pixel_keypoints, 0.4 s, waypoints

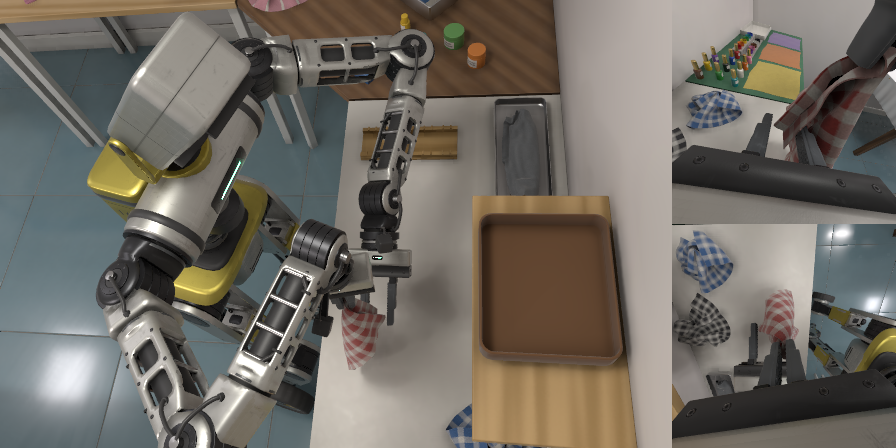R 15 124 975, 17 45 88, -98 17 11, 8. L 74 165 1060, -2 100 -1, -98 -2 21, 33. Base. Camera 1222, -17 -45 -88

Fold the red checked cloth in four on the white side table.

R494570500514611500501614500 L540537502529638500548639504 B500500500
